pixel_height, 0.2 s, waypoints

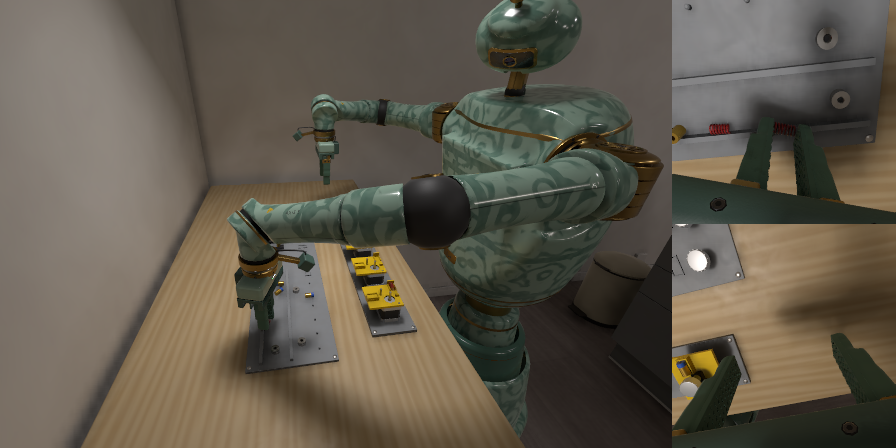R -33 349 1003, 1 100 0, -17 0 99, 78. L -133 458 464, 0 100 0, -17 0 -99, 19. Base. Camera 495, 1 47 88, 100 -1 0

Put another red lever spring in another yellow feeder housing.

R324175147 L266315043500496500490 B500500500
